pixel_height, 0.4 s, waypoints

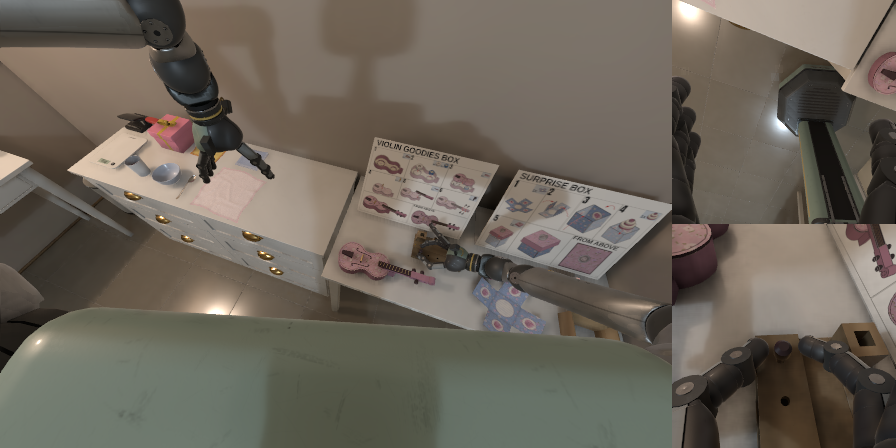R 320 763 336, -76 47 46, 41 -20 89, 22, tips 0 -21 145, 23 99 132, 0 19 146, -23 103 129. L -238 404 386, 0 100 0, 100 0 -6, 126, tips 0 76 145, 23 -74 147, 0 -74 147, -23 -74 147. Base. Camera 798, 0 86 51, 100 0 0

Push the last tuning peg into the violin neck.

R422250035500500500488t500507500i500504497m500494500r500500500 L237171394 B500500500
